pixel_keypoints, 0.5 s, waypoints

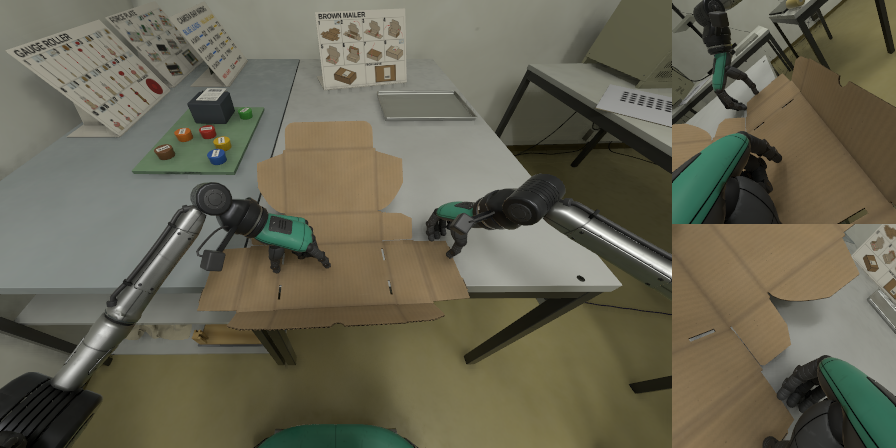R 239 45 559, 4 73 69, -37 -63 68, 40, tips 15 19 124, 21 74 125, 4 74 125, -13 75 122, -27 77 109. L -70 88 516, 10 66 75, -99 11 4, 64, tips 14 8 124, 15 -99 125, 6 -43 75, -10 -40 66, -21 -39 60. Base. Head 0 34. Camera 1187, 0 -66 -75

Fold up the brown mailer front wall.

R625477480616553482601527478t500500500i501498500r500500500l500500500 L451507503448564503484559502t501494501i500500500m500500500r500500500l500500500
